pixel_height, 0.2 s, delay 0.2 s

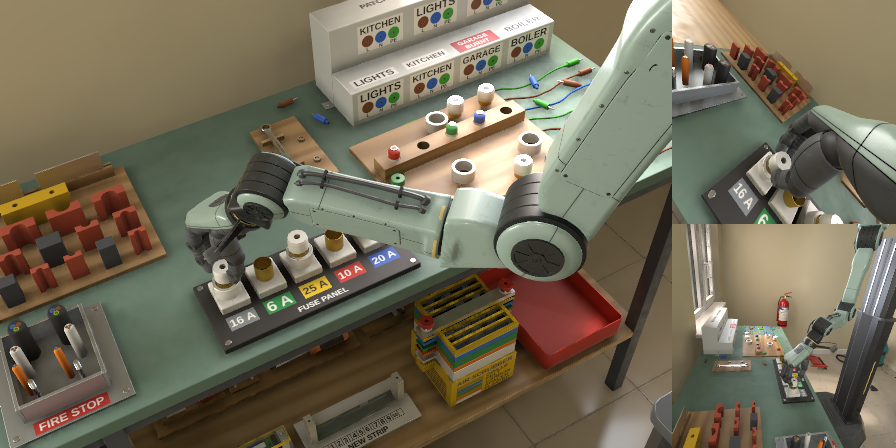R -230 891 789, 0 100 -1, -72 0 69, 25, tips 19 34 148, 30 79 150, 7 78 149, -13 51 68. Base. Camera 975, -4 71 70, 100 6 0

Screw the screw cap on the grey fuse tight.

R222266084500556500486t503520494i499491497m500493497r500500500 B500500500
